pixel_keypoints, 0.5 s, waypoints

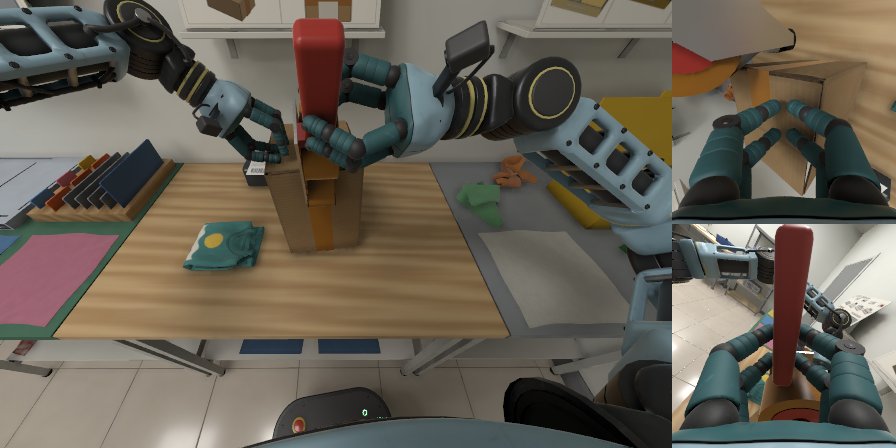R -21 -108 234, -99 9 -4, -10 -99 7, 15, tips 19 -14 130, 19 18 130, -19 15 131, -19 -17 131. L -109 -144 429, 66 43 61, -74 51 44, 5, tips 19 10 131, 19 -11 131, -19 -11 132, -19 10 131. Base. Head -9 49. Camera 514, 0 -66 -75

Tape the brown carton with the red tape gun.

R607336429488366428486337427t500525486i501462476m501467480r501539474 L382319512438398514448380506t501508503i500500500m500500500r500509503 B500500500
